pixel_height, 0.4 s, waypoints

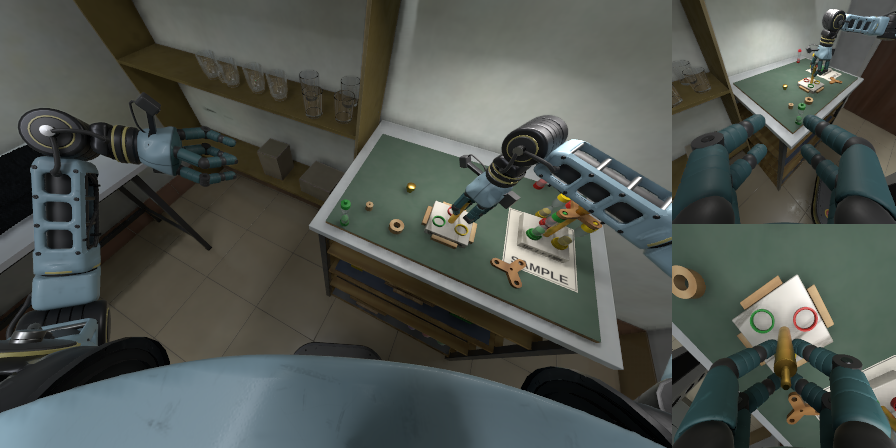R 328 462 326, -1 100 3, 86 -1 51, 10, tips 18 -12 130, 19 14 131, -19 6 128, -19 -4 128. L -214 304 349, 88 41 25, 30 -5 -95, 39, tips 19 28 131, 19 -27 131, -19 -27 131, -19 27 131. Base. Camera 553, 0 84 54, 100 0 0

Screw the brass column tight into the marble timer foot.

R458213091498617504490t501520490i500471484m500480488r500521487 L227158249500500500499t500500500i500501500m500501500r500499500 B500500500
